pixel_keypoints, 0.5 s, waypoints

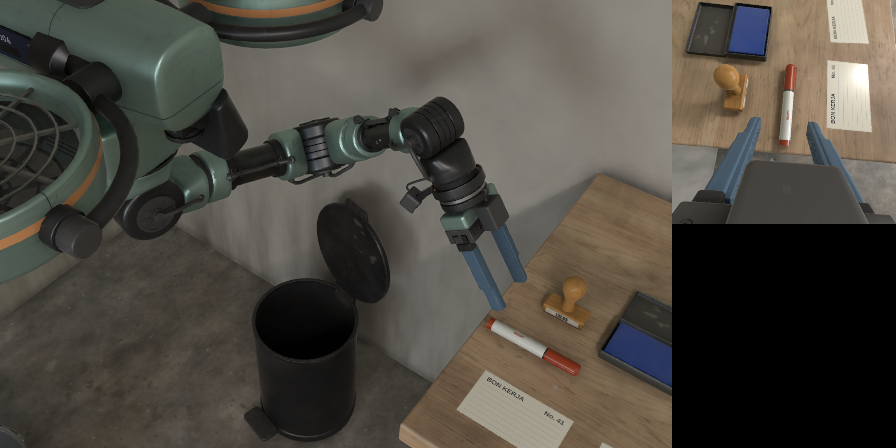R 227 84 991, 45 83 33, -60 56 -57, 50. Camera 1720, 1 -71 -70

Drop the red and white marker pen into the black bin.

R644522512690610509669653514
